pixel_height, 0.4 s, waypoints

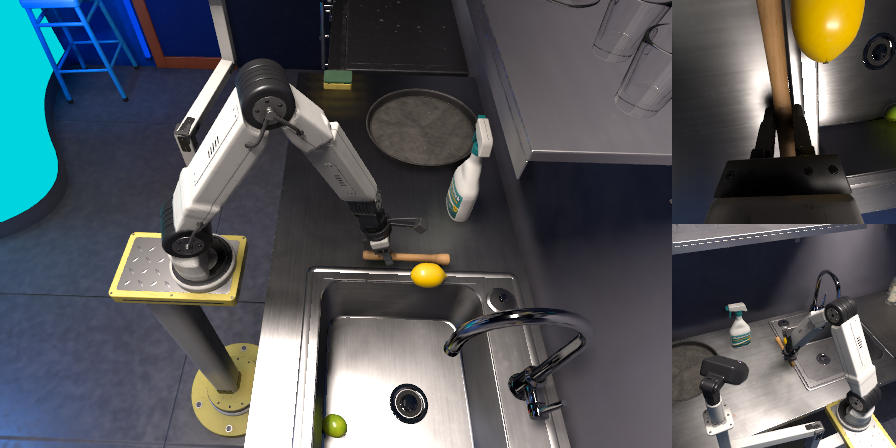R 131 860 526, 34 93 -13, -4 -12 -99, 18. Camera 896, 1 81 58, 100 -1 0

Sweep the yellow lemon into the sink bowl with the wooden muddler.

R388268037496500500482
